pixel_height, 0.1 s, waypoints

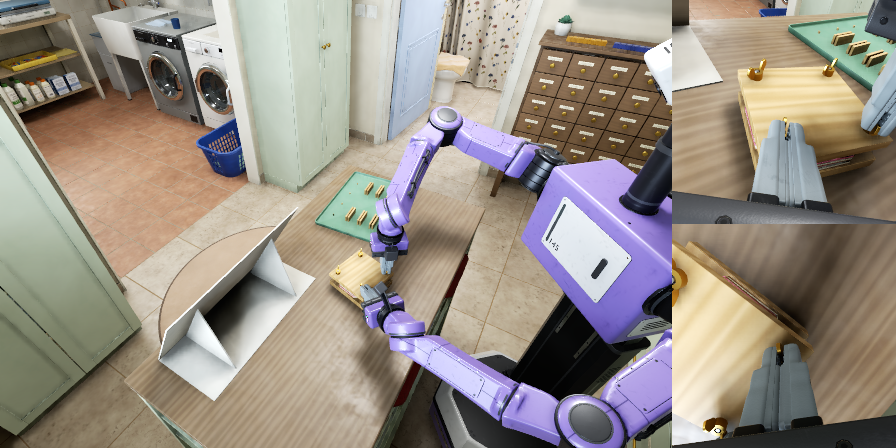R 138 794 688, 0 100 0, 100 0 9, 4. L 76 793 606, -36 37 86, 92 0 39, 2. Base. Camera 868, 0 67 74, 100 1 0

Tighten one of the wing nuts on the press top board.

R384267074500501500496 L365290075500500499498 B500500500
